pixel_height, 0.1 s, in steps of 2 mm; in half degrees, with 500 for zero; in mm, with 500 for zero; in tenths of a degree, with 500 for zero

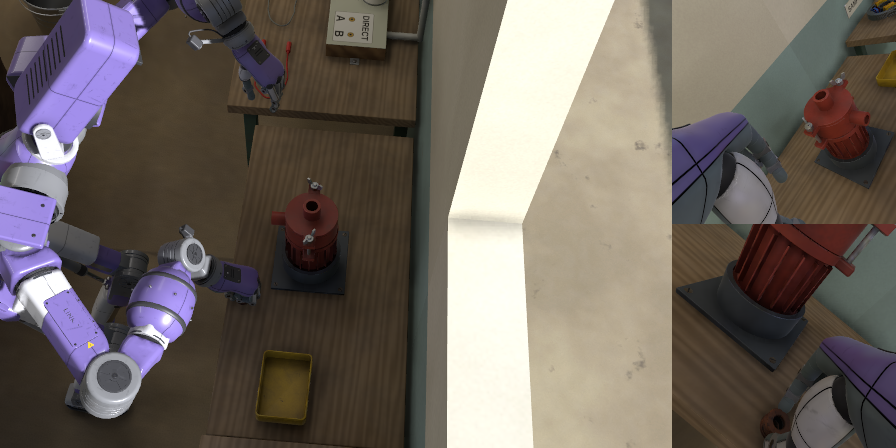R -138 1623 845, 0 100 0, 100 0 5, 12, tips 15 28 125, 15 66 125, 7 44 74, -10 40 66. L -99 1341 1144, 0 100 0, -83 0 56, 24, tips 15 -20 125, 15 -74 126, 7 -43 74, -10 -40 66. Base. Camera 2404, 3 84 54, 100 -4 0

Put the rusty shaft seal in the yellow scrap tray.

R241295389500500500488t501508498i501495498m500500497r500500497 L261100532500500500499t500501500i500500500m500500500r500500500 B500500500
